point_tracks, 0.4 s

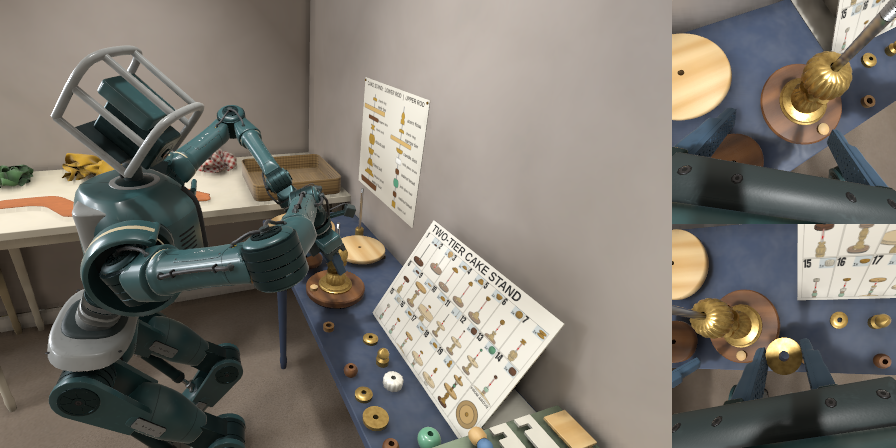R -1 102 1056, 31 72 62, 54 41 -74, 39. L -55 54 1238, 51 84 19, -35 41 -84, 110. Base. Camera 735, 4 -89 -45
0: (318.3, 229.6, 0.982)
1: (328.2, 258.4, 1.078)
2: (341.0, 269.7, 1.035)
10: (294.5, 206.5, 1.215)
11: (307.1, 251.8, 1.183)
12: (324.5, 232.0, 1.293)
base: (0.000, 0.000, 0.000)

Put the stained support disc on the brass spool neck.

0: (314.0, 194.7, 1.006)
1: (323.1, 225.9, 1.101)
2: (334.6, 233.2, 1.070)
10: (287.8, 207.6, 1.243)
11: (303.8, 251.4, 1.228)
12: (310.0, 230.7, 1.344)
